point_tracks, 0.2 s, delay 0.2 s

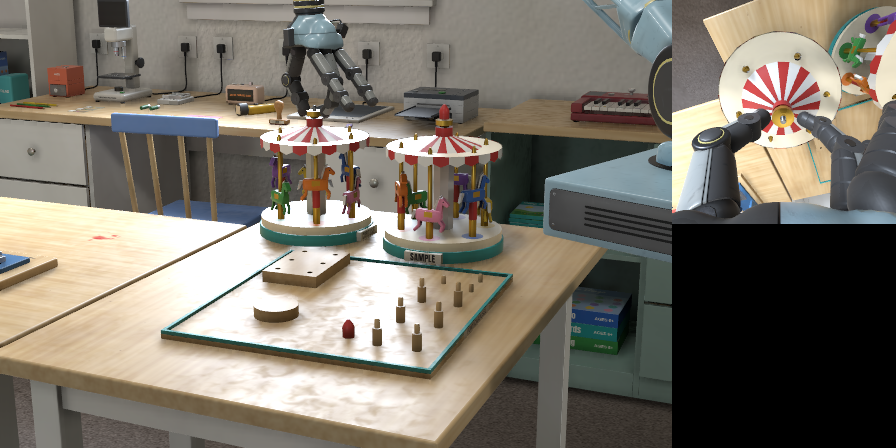R -42 -230 2085, 5 97 23, 71 12 -69, 36, tips 0 -31 175, 30 124 157, 0 28 178, -30 122 160. Base. Camera 575, -1 -97 -26
0: (310.0, 42.2, 2.058)
1: (303.8, 103.9, 2.104)
2: (323.7, 105.2, 2.066)
3: (0.000, -0.031, 0.175)
4: (0.030, 0.124, 0.157)
5: (0.000, 0.028, 0.178)
6: (-0.030, 0.122, 0.160)
base: (0.000, 0.000, 0.000)

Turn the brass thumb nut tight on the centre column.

0: (309.9, 42.6, 2.057)
1: (304.3, 104.6, 2.098)
2: (323.5, 105.2, 2.072)
3: (0.000, -0.026, 0.175)
5: (0.000, 0.022, 0.178)
6: (-0.030, 0.126, 0.156)
